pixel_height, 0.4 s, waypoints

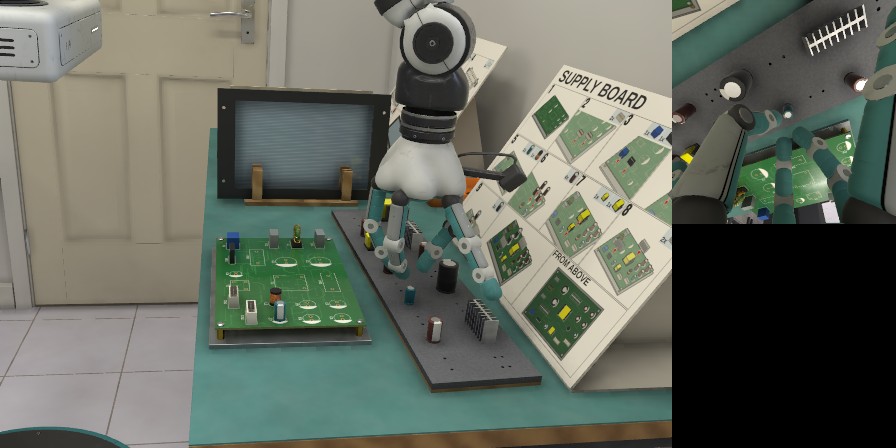R 108 314 703, -1 100 0, -94 -1 -35, 19, tips 0 -17 147, 113 -36 129, 10 14 147, -11 14 147, -113 -37 129. Base. Camera 376, 2 36 93, 100 -7 0

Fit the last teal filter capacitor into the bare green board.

R418266054500517500499t500500500i500500500m499499499r500500500l501500501 B500500500
